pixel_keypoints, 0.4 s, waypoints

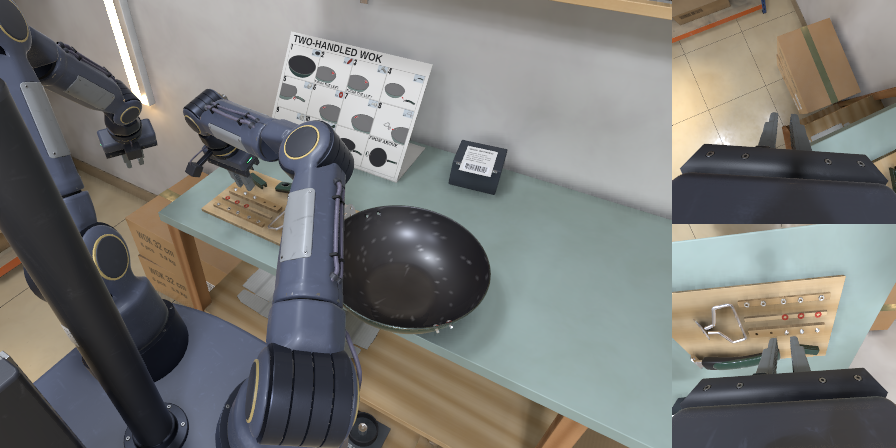R -211 -95 1088, 16 53 83, -85 -35 39, 18. L -482 -151 1125, -24 40 89, 86 -34 38, 17. Base. Camera 746, 0 -74 -67

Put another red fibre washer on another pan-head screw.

R392406527416458525403451525 L287361506303398506287405506 B500500500
